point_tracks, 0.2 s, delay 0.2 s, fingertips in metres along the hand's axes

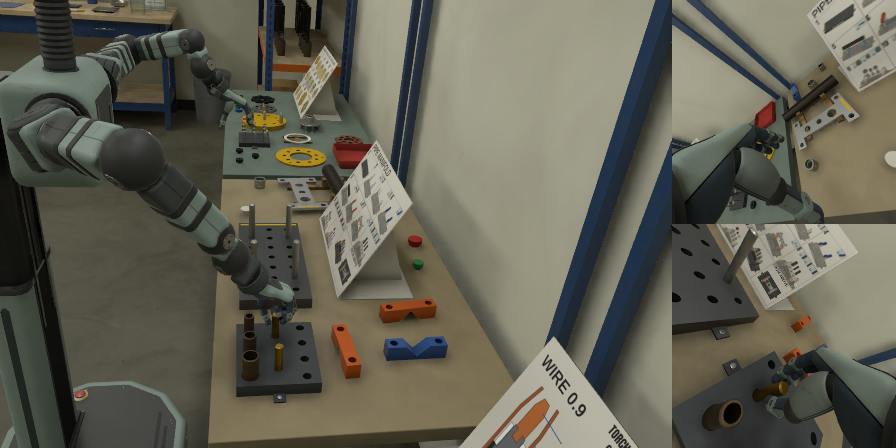R -127 198 1189, -8 88 47, 92 -12 38, 16, tips 13 24 104, 20 52 106, 5 53 105, -8 34 55. L -301 -299 1718, -8 88 46, -83 20 -52, 81, tips 13 10 103, 18 -89 104, 3 -89 105, -11 -90 102. Base. Camera 808, 8 -88 -46
0: (276.3, 269.5, 1.134)
1: (266.3, 319.5, 1.183)
2: (282.5, 316.3, 1.196)
3 thumb: (0.013, 0.024, 0.104)
4 index: (0.020, 0.052, 0.106)
5 middle: (0.005, 0.053, 0.105)
6 ring: (-0.008, 0.034, 0.055)
10: (235.5, 84.3, 1.662)
11: (219.9, 125.7, 1.691)
12: (250.6, 122.2, 1.744)
13 thumb: (0.013, 0.010, 0.103)
14 index: (0.018, -0.089, 0.104)
15 middle: (0.003, -0.089, 0.105)
16 ring: (-0.011, -0.090, 0.102)
base: (0.000, 0.000, 0.000)

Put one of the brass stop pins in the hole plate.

0: (276.4, 269.5, 1.133)
1: (270.0, 318.8, 1.185)
2: (279.2, 317.1, 1.193)
3 thumb: (0.013, 0.027, 0.104)
4 index: (0.020, 0.046, 0.105)
5 middle: (0.005, 0.047, 0.105)
10: (235.6, 84.3, 1.662)
11: (219.9, 125.7, 1.691)
12: (250.6, 122.2, 1.744)
